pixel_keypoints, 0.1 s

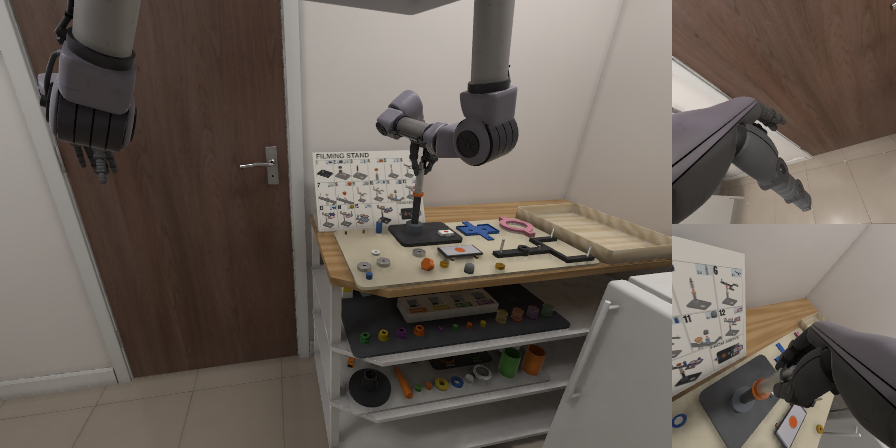R 272 -174 1014, -1 92 39, 83 -21 51, 16, tips 11 30 124, 22 60 125, 5 62 125, -12 43 56, -28 40 51. L -601 -132 818, -1 92 39, 44 35 -83, 96, tips 15 12 123, 26 -105 124, 5 -106 125, -16 -106 122, -40 -102 103. Base. Camera 471, 1 -92 -38

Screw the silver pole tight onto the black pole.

R587362500580420504585419494t511528489i499487495m500487494r500500500l500501499 L258352500267431500275417500 B500500500
